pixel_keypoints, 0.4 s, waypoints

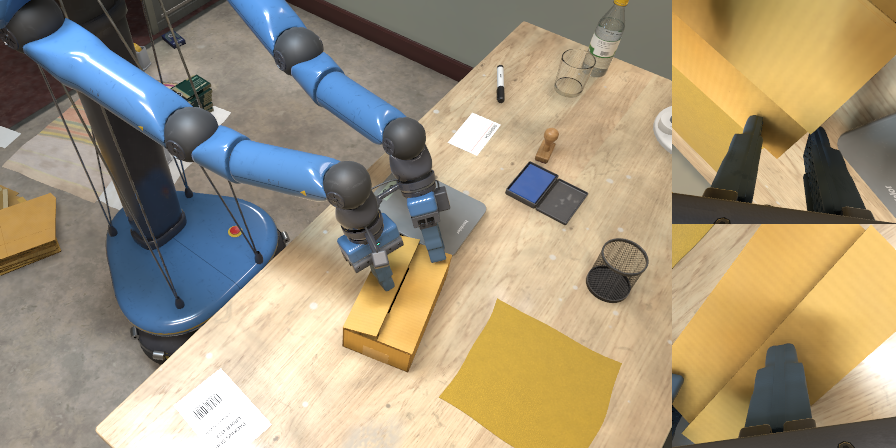R 88 101 1121, 31 72 62, -85 50 -15, 0. L 188 48 1184, 31 88 35, 9 -39 91, 34. Camera 1908, 1 -63 -78

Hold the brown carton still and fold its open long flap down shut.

R530515503 L582453501598530499600547504
